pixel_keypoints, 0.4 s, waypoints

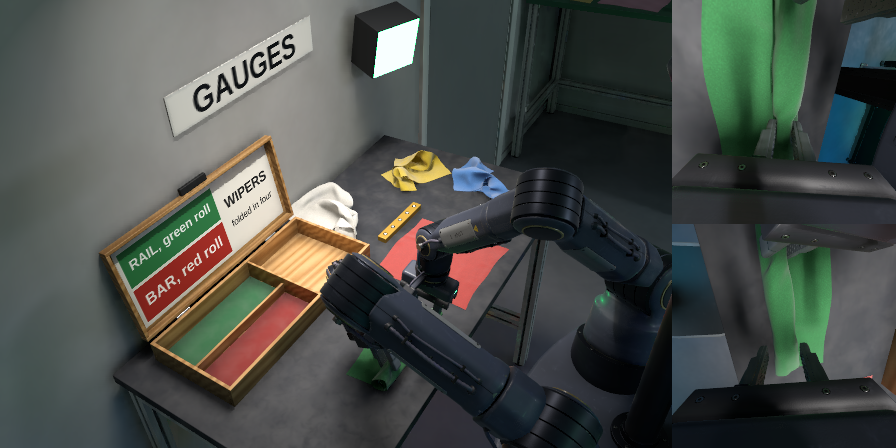R 189 195 1362, -4 74 67, -83 -40 39, 42. L 111 289 1311, 39 84 37, 73 -4 -68, 21. Base. Camera 1068, -7 -79 -62

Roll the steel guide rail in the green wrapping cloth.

R609591492600649504576623495 L518638521555703503544705501
